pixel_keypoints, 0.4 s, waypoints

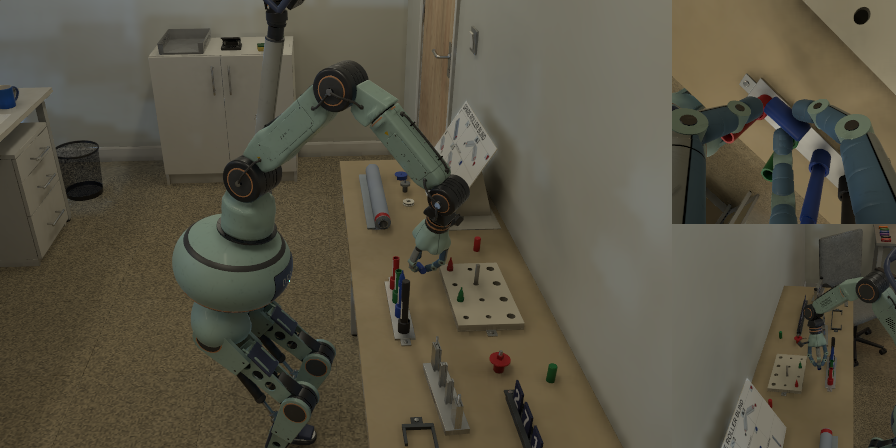R 216 101 1681, -15 66 74, 17 75 -64, 26, tips 0 -28 146, 16 8 149, -15 8 149. Base. Camera 1793, -1 -87 -49

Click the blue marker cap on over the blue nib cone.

R596482506581540484582550485t500500500i495499498m506499498
